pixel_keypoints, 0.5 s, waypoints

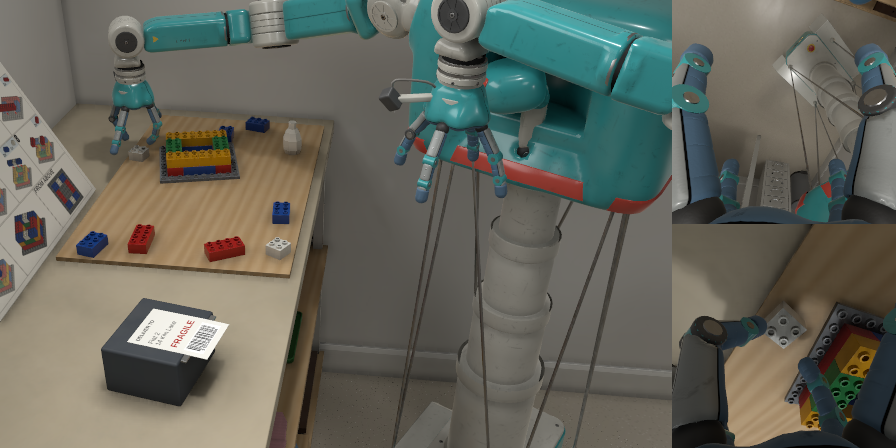R -415 -181 1603, -3 86 51, 96 16 -21, 41, tips 0 -27 123, 96 0 109, 0 27 123, -96 0 109. L 147 -67 1000, -4 86 51, -83 -31 47, 126, tips 0 73 123, 73 0 123, 0 -73 123, -73 0 123. Base. Camera 1541, 4 -86 -51

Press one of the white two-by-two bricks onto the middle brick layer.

R297308509291384508313390510t500505500i500500500m500494500r499500499 L622293500 B500500500
